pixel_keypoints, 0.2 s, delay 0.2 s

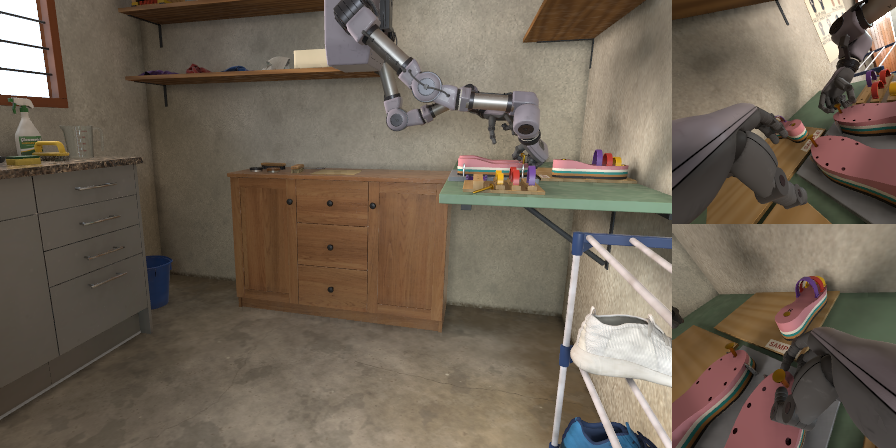R 643 -215 1520, -18 45 87, 98 20 9, 12, tips 16 28 109, 23 65 110, 5 44 73, -11 40 65, -27 38 58. L 658 -342 1729, 15 97 -17, -60 22 77, 74, tips 15 -2 125, 25 -91 126, 5 -91 125, -11 -40 66, -27 -38 59. Base. Camera 1049, 0 -98 -22

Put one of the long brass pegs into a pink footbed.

R709360486683392486694396487t500500500i500499500m500500501r500500501l500500500 L660326500655376503678360497t500501500i500500500m500500500r500500500l500500500 B500500500
